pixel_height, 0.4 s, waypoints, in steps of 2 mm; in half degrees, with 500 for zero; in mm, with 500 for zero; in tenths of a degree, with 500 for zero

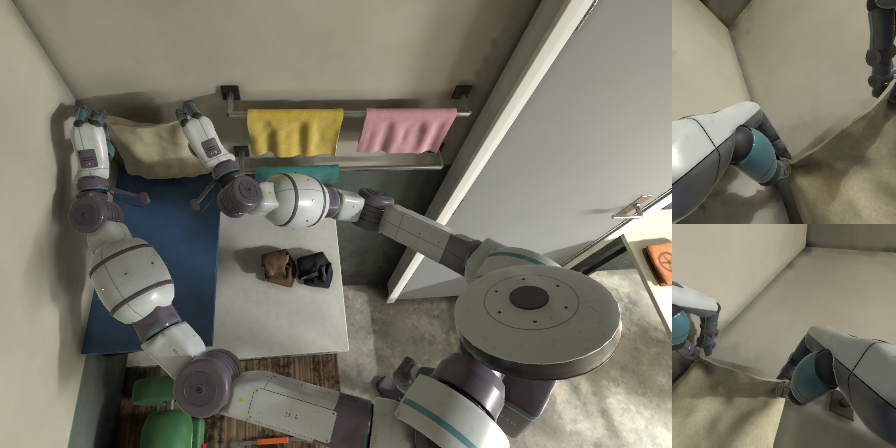R -313 766 711, -53 26 81, -14 -97 22, 0, tips 20 47 154, 27 65 155, 6 62 153. L -506 768 693, -23 27 94, 6 96 -26, 0, tips 17 -44 153, 26 -63 155, 5 -61 155. Base. Camera 2227, 7 87 48, 100 -8 0

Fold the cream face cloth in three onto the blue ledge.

R184125721496500497501t506530487i502477490m501494497 L102128720495501499500t508472489i502519492m502510495 B500500500
